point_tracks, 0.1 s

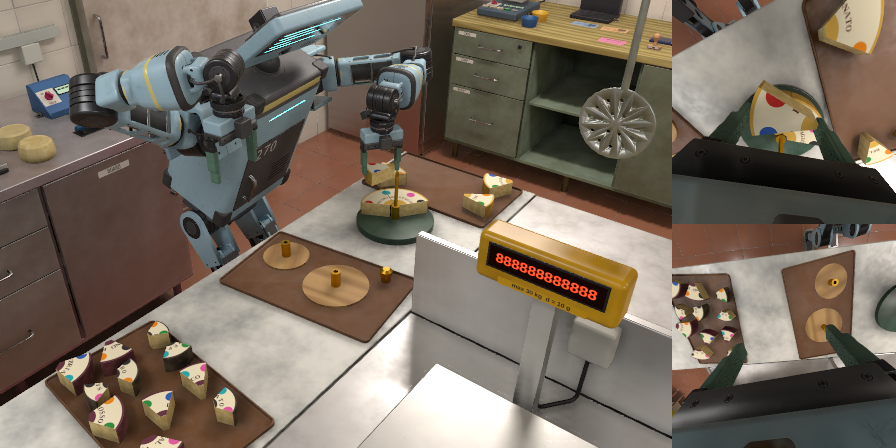R -215 -123 1374, 1 84 54, 53 -46 71, 110. L 127 -160 1850, 1 84 55, 96 -16 22, 85. Base. Camera 1003, -1 -84 -54
0: (228.0, 111.9, 1.309)
1: (213.4, 177.6, 1.327)
2: (252.5, 153.1, 1.420)
10: (380.7, 128.4, 1.784)
11: (397.0, 164.5, 1.861)
12: (362.0, 169.6, 1.838)
base: (0.000, 0.000, 0.000)

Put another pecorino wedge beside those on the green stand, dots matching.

0: (228.1, 112.5, 1.309)
1: (213.5, 178.0, 1.327)
2: (252.6, 153.5, 1.420)
10: (372.7, 142.5, 1.747)
11: (389.2, 179.7, 1.820)
12: (353.7, 182.9, 1.805)
